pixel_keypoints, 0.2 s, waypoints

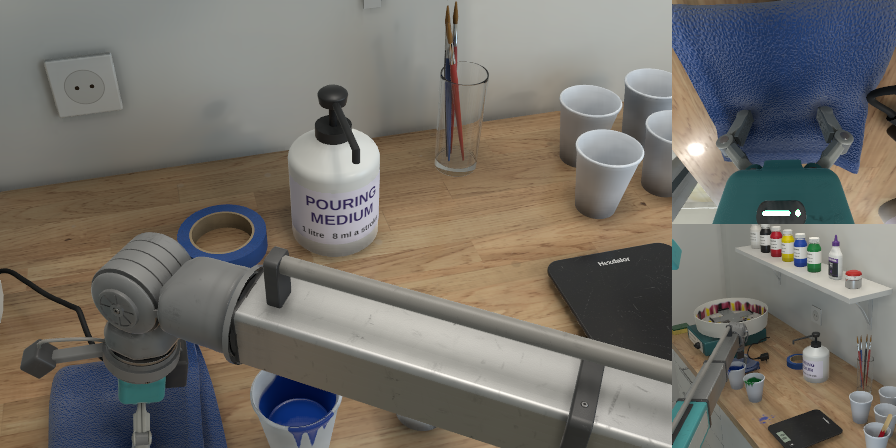R -199 201 794, -18 77 61, -22 -63 74, 70. Camera 1584, -1 -76 -65

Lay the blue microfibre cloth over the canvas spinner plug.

R306672499304846502302744497
